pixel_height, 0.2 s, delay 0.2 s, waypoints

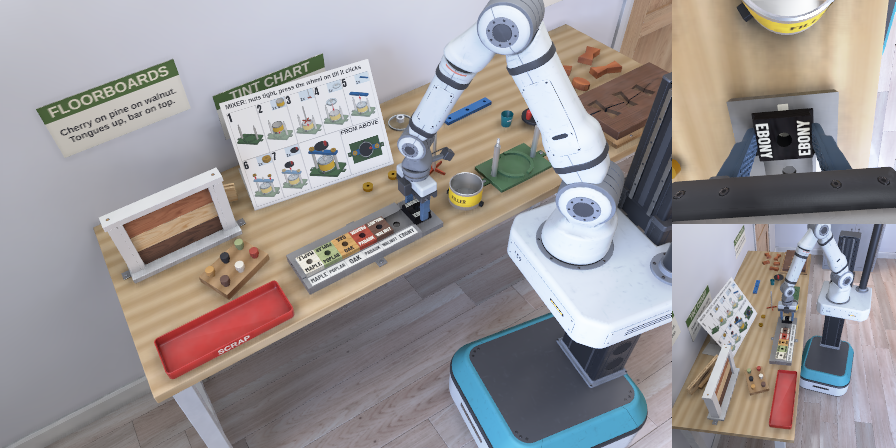R 96 1080 1033, 1 100 0, 48 0 -88, 57. Base. Camera 1119, -8 73 68, 99 10 0

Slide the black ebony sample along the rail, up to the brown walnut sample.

R409210038500499500490 B500500500
